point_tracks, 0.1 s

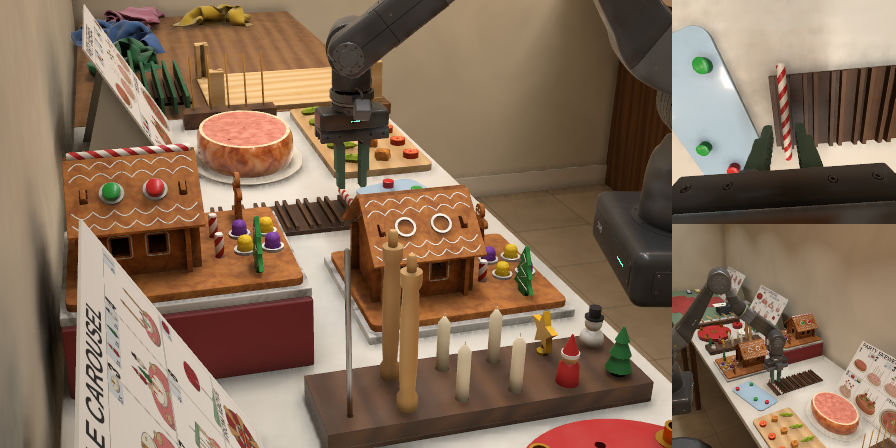R 25 -73 1447, 0 91 41, -97 11 -23, 25. Base. Camera 580, 0 -91 -40
0: (350.8, 107.5, 1.398)
1: (363.8, 177.2, 1.452)
2: (337.3, 179.8, 1.442)
base: (0.000, 0.000, 0.000)

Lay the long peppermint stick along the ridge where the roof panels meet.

0: (350.5, 110.0, 1.400)
1: (363.5, 179.6, 1.454)
2: (337.0, 182.2, 1.444)
